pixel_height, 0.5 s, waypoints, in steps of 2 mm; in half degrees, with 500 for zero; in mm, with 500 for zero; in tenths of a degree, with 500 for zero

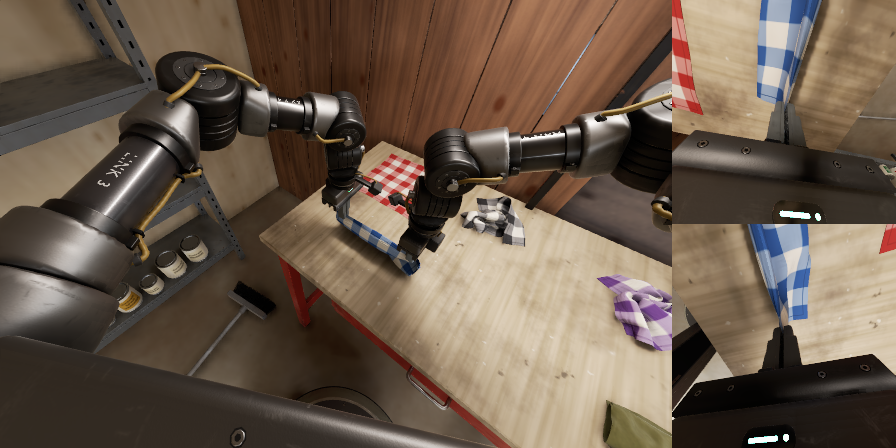R 185 529 337, 3 100 4, 65 -5 76, 2. L 21 529 477, 4 100 4, -64 6 -76, 2. Base. Camera 1445, 0 77 64, 100 0 0

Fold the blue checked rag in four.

R401270443509500492498 L335226443508500493498 B500500500
